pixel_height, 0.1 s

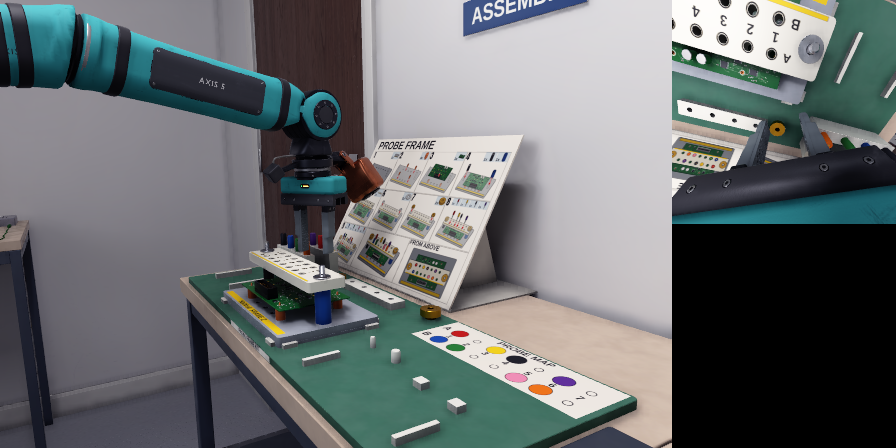R -42 180 898, 0 100 -1, -84 0 55, 42. Camera 265, -1 16 99, 100 3 0

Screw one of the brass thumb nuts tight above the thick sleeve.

R328254064501433501500
